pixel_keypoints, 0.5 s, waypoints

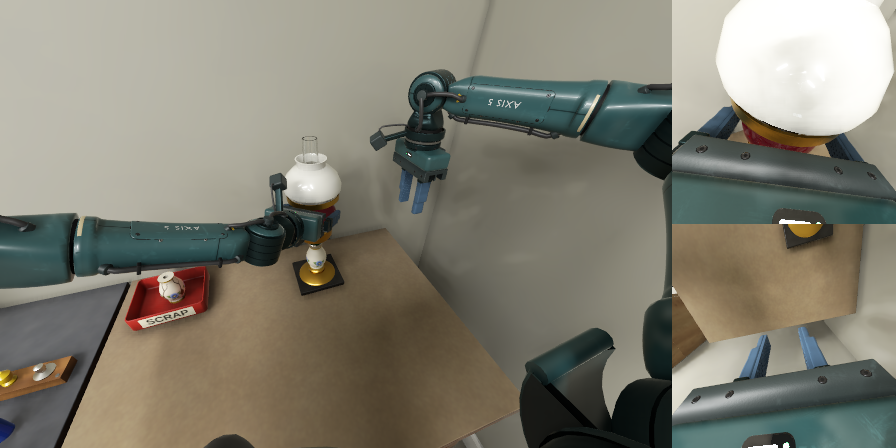R 159 -47 532, 0 81 59, -32 -56 77, 41. L -52 -30 581, 30 -28 91, 95 19 -26, 102. Base. Camera 533, 0 -81 -59

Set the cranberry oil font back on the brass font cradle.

R584382499581476499566455499 L454516527499498525457486518
